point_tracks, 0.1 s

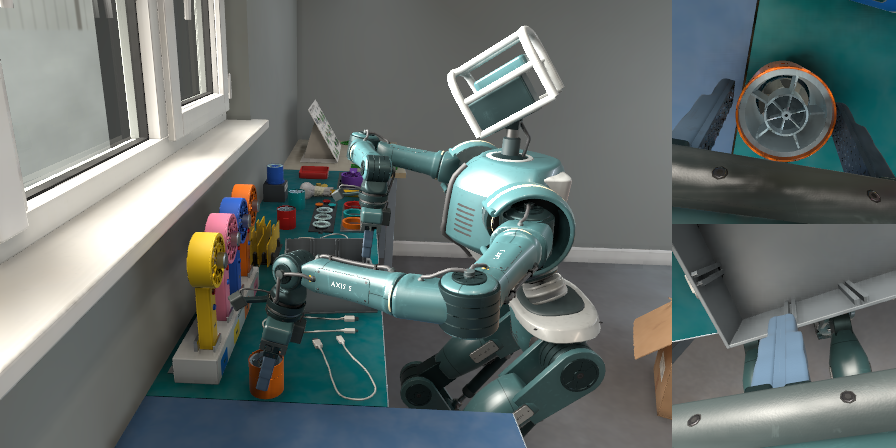R 74 68 1304, -9 94 34, 3 -34 94, 0. L -127 266 987, -27 90 33, 4 -33 94, 78. Base. Camera 631, 2 -94 -34
0: (371.3, 204.2, 1.263)
1: (365.6, 252.5, 1.295)
2: (365.4, 249.3, 1.313)
10: (281.8, 312.4, 0.947)
11: (270.3, 352.8, 1.033)
12: (261.6, 384.1, 0.941)
base: (0.000, 0.000, 0.000)

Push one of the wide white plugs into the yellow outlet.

0: (371.3, 204.2, 1.263)
1: (365.6, 252.6, 1.295)
2: (365.5, 249.4, 1.313)
10: (283.2, 308.7, 0.944)
11: (271.5, 349.6, 1.030)
12: (262.9, 380.6, 0.938)
